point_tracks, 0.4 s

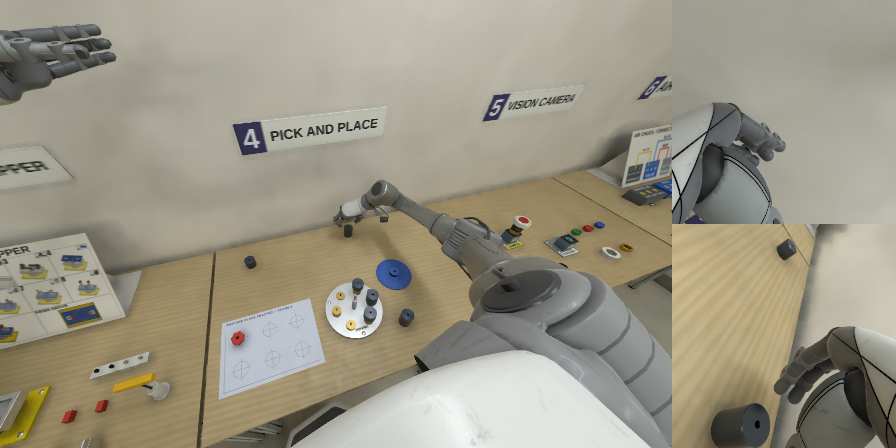R 54 -6 965, -5 39 92, -99 9 -9, 54, tips 13 16 134, 26 86 136, 7 86 135, -11 44 71. L -381 -277 339, 90 -37 24, 43 63 -64, 104, tips 9 10 133, 25 -112 135, 7 -113 135, -11 -113 131. Camera 760, 0 -70 -71
0: (350.5, 209.1, 0.854)
1: (355.8, 220.8, 0.968)
2: (339.0, 222.4, 0.961)
3: (0.013, 0.016, 0.134)
4: (0.026, 0.086, 0.136)
5: (0.007, 0.086, 0.135)
6: (-0.011, 0.044, 0.071)
10: (-17.4, 55.1, 0.310)
11: (70.5, 45.1, 0.300)
12: (94.1, 36.1, 0.379)
13: (0.009, 0.010, 0.133)
14: (0.025, -0.112, 0.135)
15: (0.007, -0.113, 0.135)
16: (-0.011, -0.113, 0.131)

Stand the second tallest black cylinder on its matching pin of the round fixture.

0: (350.3, 213.3, 0.869)
1: (355.0, 224.4, 0.983)
2: (339.6, 225.8, 0.977)
3: (0.013, 0.018, 0.134)
4: (0.026, 0.084, 0.136)
5: (0.007, 0.085, 0.135)
6: (-0.011, 0.044, 0.072)
10: (-17.1, 55.3, 0.311)
11: (70.7, 45.3, 0.300)
12: (94.2, 36.1, 0.379)
